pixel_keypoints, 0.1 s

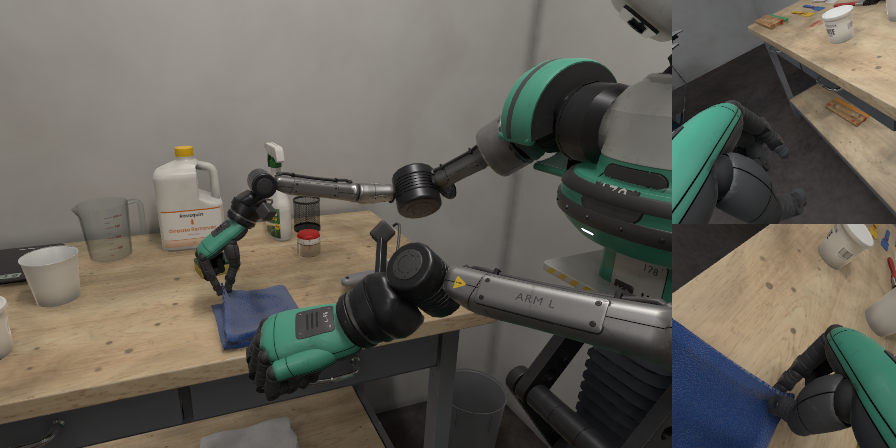R -224 127 884, 6 94 34, -92 18 -35, 0, tips 15 39 124, 16 54 126, 6 45 63, -10 42 56, -22 42 51. L -64 180 522, -24 78 58, 97 15 20, 20, tips 15 -22 124, 15 -71 126, 6 -44 74, -10 -40 66, -22 -39 60. Camera 469, -1 -94 -33

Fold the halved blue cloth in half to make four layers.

R374521500388603500378606500t507545470i512452465m500500500r500502499l500500501 L465626500t500500500i500500500m500500500r500499500l500499499
